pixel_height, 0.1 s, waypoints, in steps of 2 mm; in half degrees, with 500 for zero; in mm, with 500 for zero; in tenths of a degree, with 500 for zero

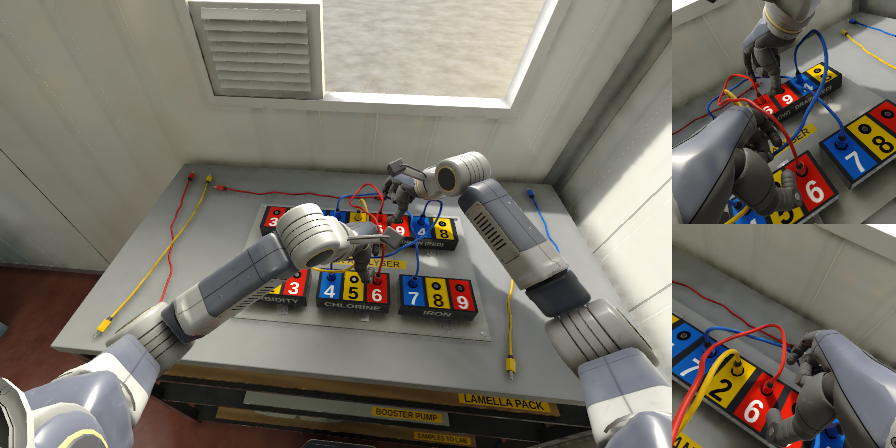R 121 507 518, -34 94 -2, -8 0 100, 39, tips 14 10 115, 15 84 116, 6 44 74, -10 41 65, -22 39 59. L 75 491 343, 33 94 -9, -27 0 -96, 18, tips 17 -24 106, 17 -70 108, 6 -43 74, -10 -40 66, -21 -39 58. Base. Camera 1387, 0 73 68, 100 0 0

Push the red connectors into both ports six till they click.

R386206443500500501500t499500500i500500500m501500500r500500502l500500500 L371259457501500499501t500499500i500500500m501500500r500500500l500500502 B500500500
